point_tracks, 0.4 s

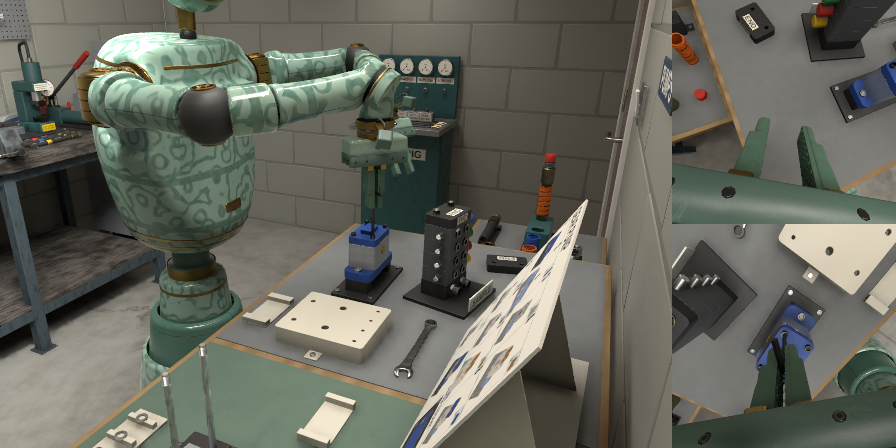R 71 -43 1002, 1 94 35, -94 13 -32, 5. L 157 -127 1264, 30 94 -17, -85 19 -49, 30. Base. Camera 506, 0 -93 -35
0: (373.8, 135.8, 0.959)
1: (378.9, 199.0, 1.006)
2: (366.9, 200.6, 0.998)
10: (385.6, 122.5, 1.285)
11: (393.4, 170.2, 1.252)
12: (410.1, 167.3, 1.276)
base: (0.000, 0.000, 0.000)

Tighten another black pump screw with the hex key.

0: (373.4, 136.2, 0.959)
1: (376.7, 201.1, 0.996)
2: (367.5, 199.2, 1.007)
10: (385.7, 122.5, 1.285)
11: (393.5, 170.2, 1.252)
12: (410.3, 167.3, 1.276)
base: (0.000, 0.000, 0.001)
